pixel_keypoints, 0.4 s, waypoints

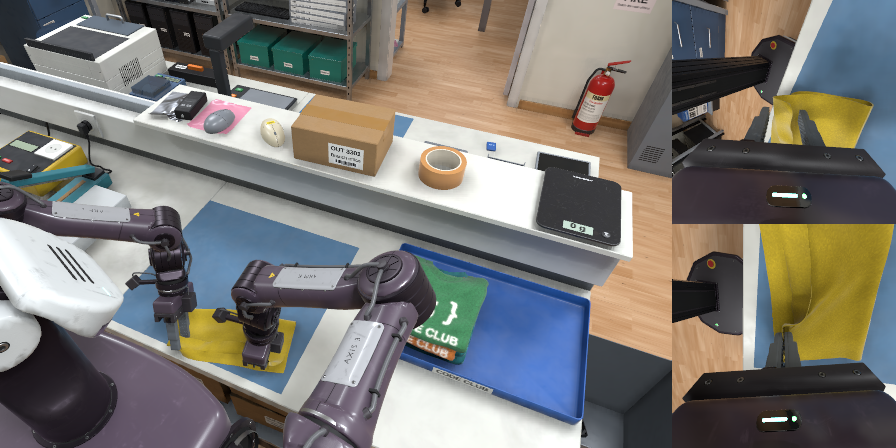R -163 305 1033, -8 69 72, 18 -70 69, 2. L -360 265 1068, 3 95 31, 11 -31 95, 41. Base. Camera 975, -1 -70 -72

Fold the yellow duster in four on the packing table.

R425660500425706502428697498 L336604492 B500500500
